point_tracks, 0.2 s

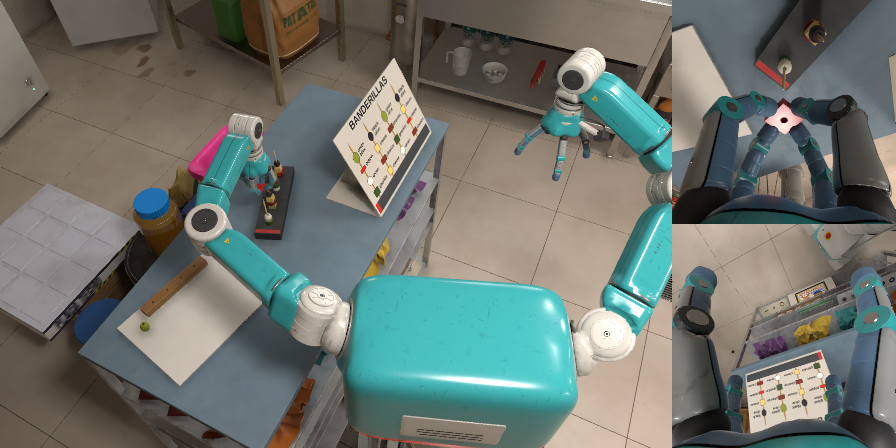R 479 -159 1220, 5 62 78, -99 -6 11, 126, tips 0 -73 123, 72 0 123, 0 72 123, -72 0 123. L -210 -104 1525, 6 62 78, 18 -78 60, 19, tips 0 17 122, 17 0 121, 0 -16 121, -16 0 122. Base. Camera 1313, -5 -62 -78
0: (566.4, 108.6, 1.127)
1: (585.6, 152.7, 1.212)
2: (517.3, 149.5, 1.228)
3: (0.000, -0.073, 0.123)
4: (0.072, 0.000, 0.123)
5: (0.000, 0.072, 0.123)
6: (-0.072, 0.000, 0.123)
10: (251.4, 154.3, 1.431)
11: (261.1, 180.2, 1.536)
12: (257.4, 190.6, 1.513)
13: (0.000, 0.017, 0.122)
14: (0.017, 0.000, 0.121)
15: (0.000, -0.016, 0.121)
16: (-0.016, 0.000, 0.122)
base: (0.000, 0.000, 0.000)

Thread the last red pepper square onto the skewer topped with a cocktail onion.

0: (566.4, 108.6, 1.127)
1: (585.5, 152.8, 1.212)
2: (517.3, 149.6, 1.228)
10: (251.7, 157.6, 1.440)
11: (260.6, 185.0, 1.541)
12: (258.4, 191.4, 1.527)
13: (0.000, 0.008, 0.117)
14: (0.005, 0.000, 0.116)
15: (0.000, -0.004, 0.115)
16: (-0.005, 0.000, 0.117)
